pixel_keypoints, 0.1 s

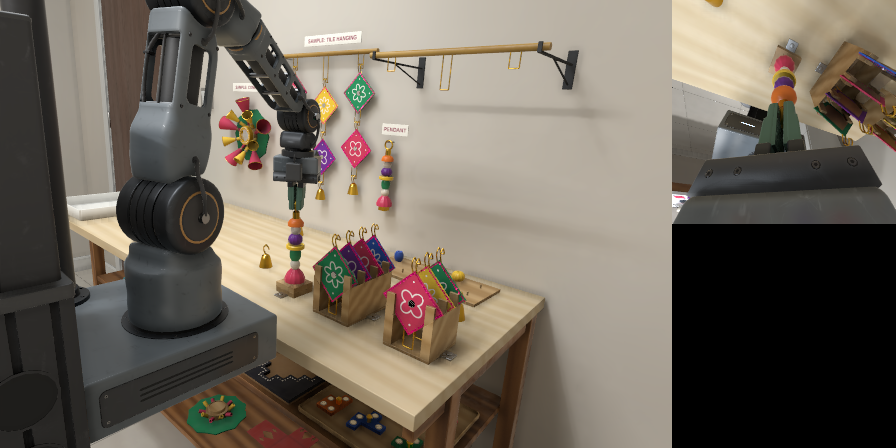R -87 -46 953, -5 97 26, 99 8 -9, 5. Base. Camera 410, 5 -97 -25

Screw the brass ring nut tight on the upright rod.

R461386499447466501472469499 B500500500
